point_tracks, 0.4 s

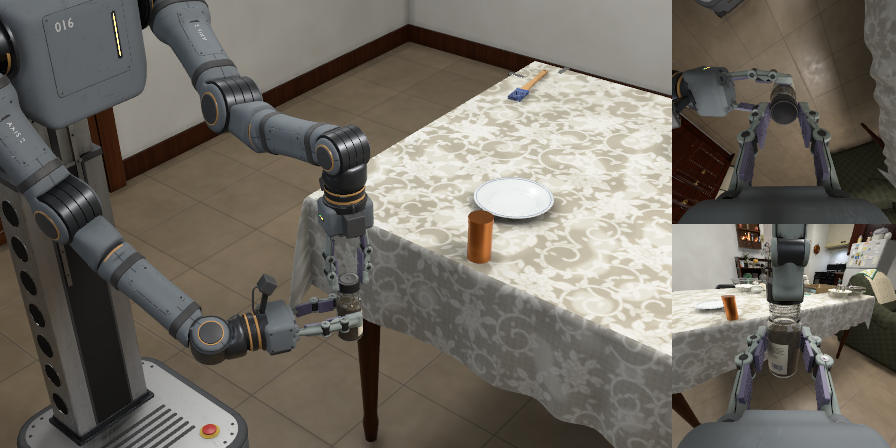R 17 145 1576, 96 -19 22, 29 51 -81, 41. L 20 83 1538, 4 84 54, 94 -22 27, 37. Camera 1088, -4 -84 -54
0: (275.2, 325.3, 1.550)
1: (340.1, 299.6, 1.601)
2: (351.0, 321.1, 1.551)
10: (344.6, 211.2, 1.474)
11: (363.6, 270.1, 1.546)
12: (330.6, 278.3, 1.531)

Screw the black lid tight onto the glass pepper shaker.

0: (275.1, 325.0, 1.549)
1: (340.8, 300.7, 1.597)
2: (350.0, 318.9, 1.554)
10: (344.5, 213.6, 1.476)
11: (361.1, 273.0, 1.546)
12: (333.5, 279.9, 1.533)
